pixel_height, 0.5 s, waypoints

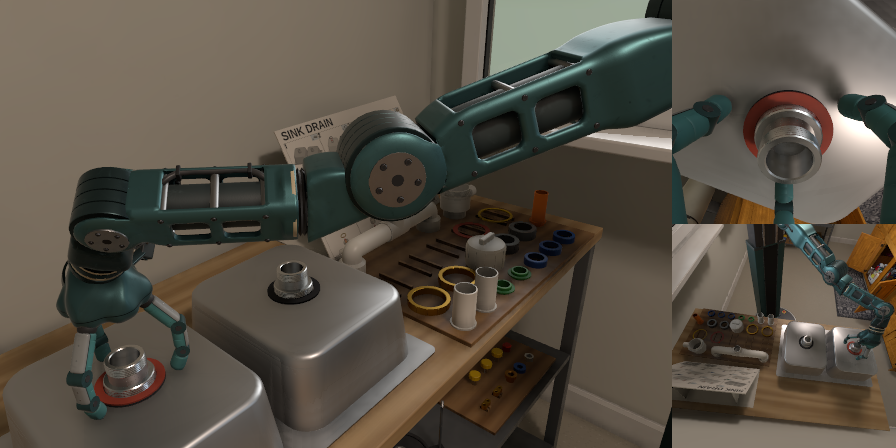R -271 421 499, 0 100 0, 75 0 -66, 100, tips 0 -58 153, 51 29 153, -51 29 153. Base. Camera 553, -2 43 90, 100 4 0

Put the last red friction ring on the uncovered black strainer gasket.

R126334178500503500495t500501500i498499500m501499500 B500500500
